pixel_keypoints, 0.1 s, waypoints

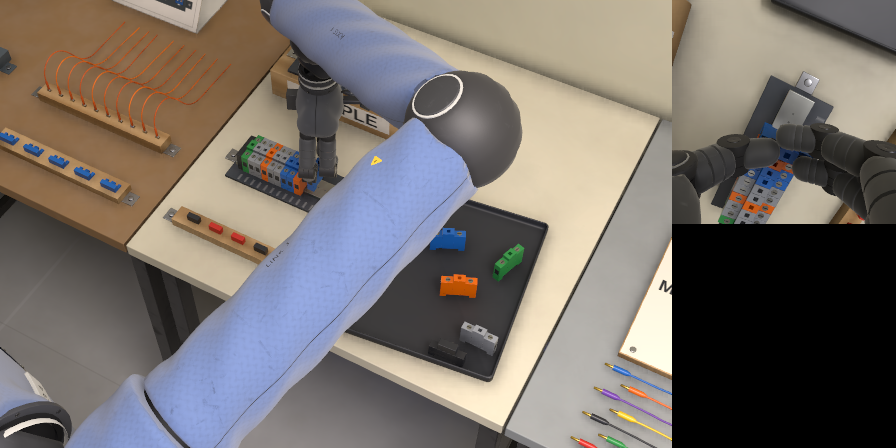R -21 -98 1677, 2 62 79, -11 78 -61, 3, tips 0 -15 159, 15 3 158, -15 18 161. Base. Camera 2181, -2 -60 -80

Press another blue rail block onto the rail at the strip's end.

R479334506483406505481418507t500506496i500500500m500490495 B500500500
